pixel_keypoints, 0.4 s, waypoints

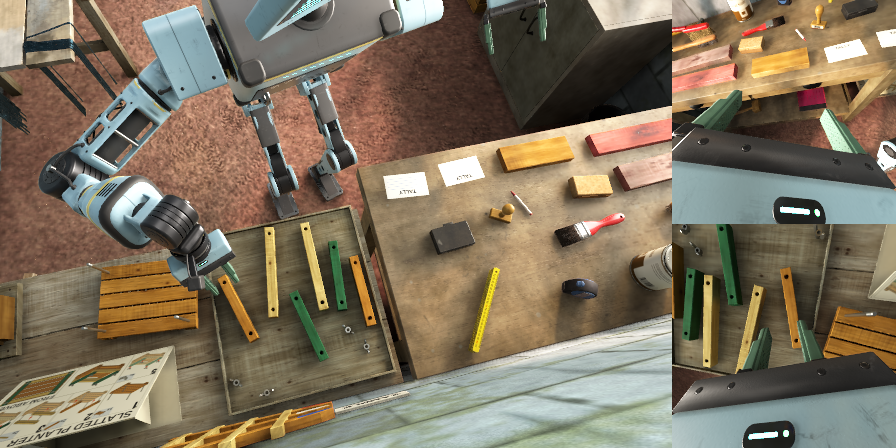R -235 123 826, 21 61 76, -83 52 -18, 37. L 458 -460 1003, 24 92 30, -93 13 33, 110. Base. Camera 964, 3 -33 -94

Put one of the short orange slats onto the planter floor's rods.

R373573558406605552383625552 L673153500 B500500500
